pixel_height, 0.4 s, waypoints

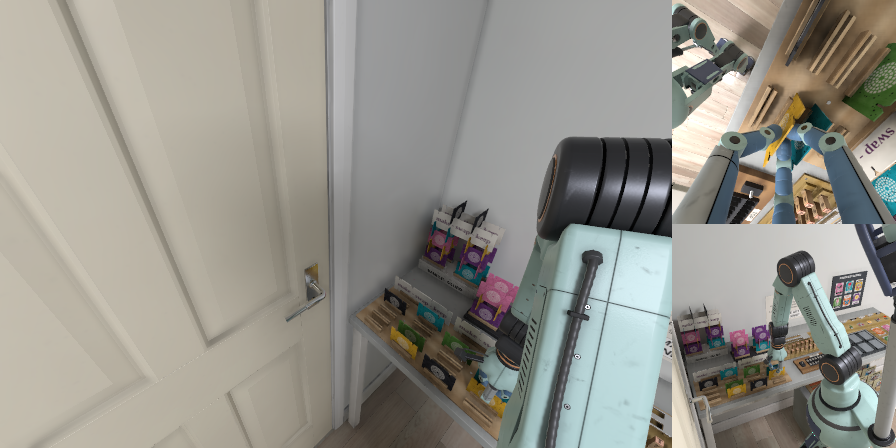R 364 685 328, 4 100 4, 75 -5 66, 6, tips 0 -11 147, 10 5 147, -10 6 147. Base. Camera 744, 0 55 84, 100 0 0

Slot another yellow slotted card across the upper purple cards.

R493384085500497500494t500512494i485492491m514492492
